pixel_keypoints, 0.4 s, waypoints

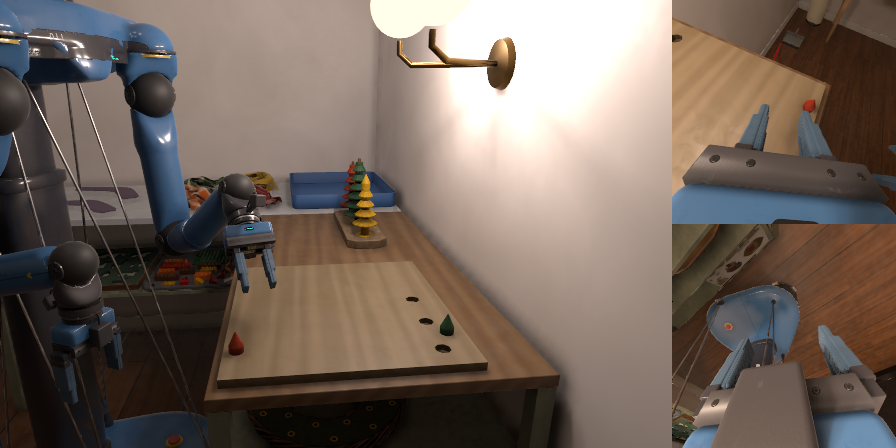R -442 280 838, -1 96 29, -31 27 -91, 94. L -148 112 885, 29 82 -49, -92 11 -36, 42. Base. Camera 1276, 1 -96 -29

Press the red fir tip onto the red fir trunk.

R248639500 L395556422381648415416643406 B500500500
